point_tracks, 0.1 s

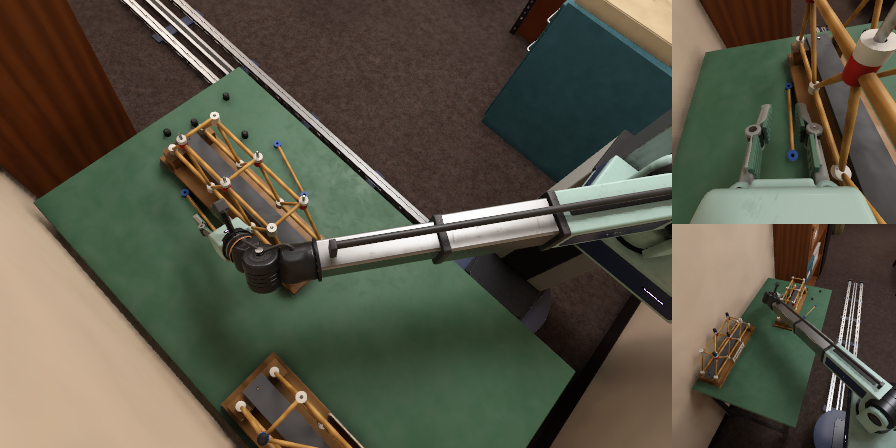R -281 -16 947, -64 -43 64, 75 -54 39, 30. Base. Camera 1012, 12 -38 -92
0: (233.8, 240.9, 0.871)
1: (197.2, 221.8, 0.938)
2: (216.8, 209.8, 0.957)
base: (0.000, 0.000, 0.000)

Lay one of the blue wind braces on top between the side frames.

0: (234.9, 248.3, 0.909)
1: (201.0, 229.6, 0.979)
2: (219.5, 217.3, 0.996)
